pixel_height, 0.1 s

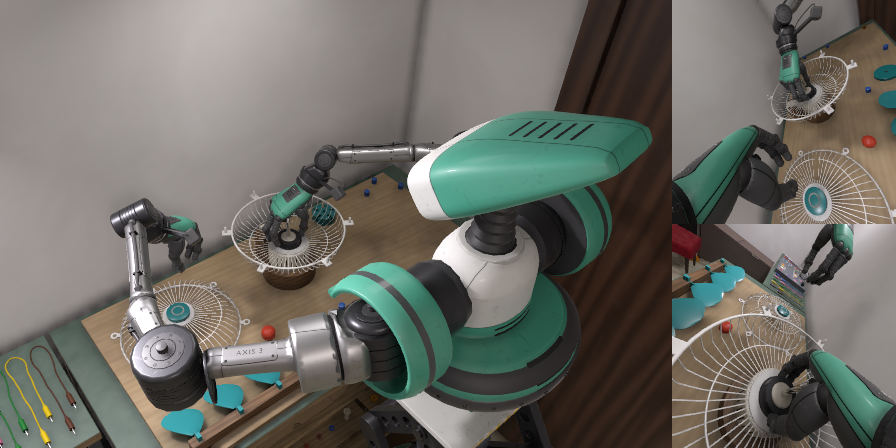R -77 1023 1096, 0 100 0, -90 0 -44, 50, tips 14 14 124, 24 79 126, 6 80 126, -10 40 65, -21 40 59. L -279 925 909, 0 100 -1, -35 -1 -94, 26, tips 15 -26 124, 24 -67 125, 6 -67 125, -10 -40 66, -21 -39 59. Base. Camera 1159, 2 67 75, 100 -4 0

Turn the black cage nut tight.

R288235135499540501484t504538489i498481496m499480494r500500497l500500498 L185259234500500500501t500500500m500500500r500500500l500500499 B500500500
